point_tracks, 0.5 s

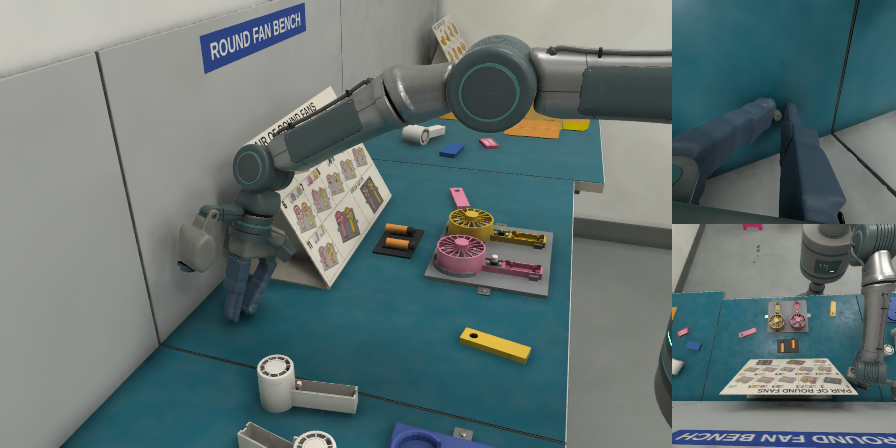R -171 147 978, -23 95 21, -66 1 -75, 13. Base. Camera 594, -3 -89 -46
0: (247.5, 243.1, 0.952)
1: (241.1, 309.2, 0.990)
2: (225.7, 311.5, 0.966)
base: (0.000, 0.000, 0.000)

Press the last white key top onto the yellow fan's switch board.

0: (246.2, 245.7, 0.955)
1: (239.5, 311.7, 0.992)
2: (224.1, 314.0, 0.967)
